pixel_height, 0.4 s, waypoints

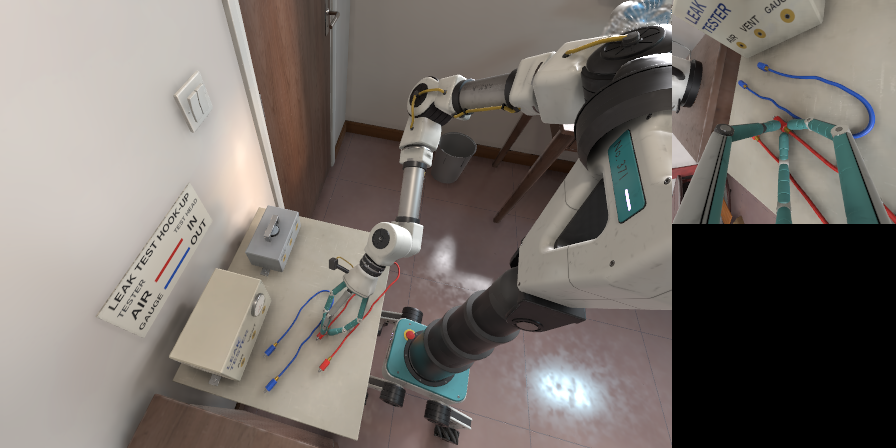R -15 814 202, -50 69 -52, 49 72 49, 12, tips 0 -13 199, 11 6 199, -11 6 199. Camera 828, 1 84 54, 100 -1 0

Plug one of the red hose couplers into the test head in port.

R326328014500500500488i492496499m508496499
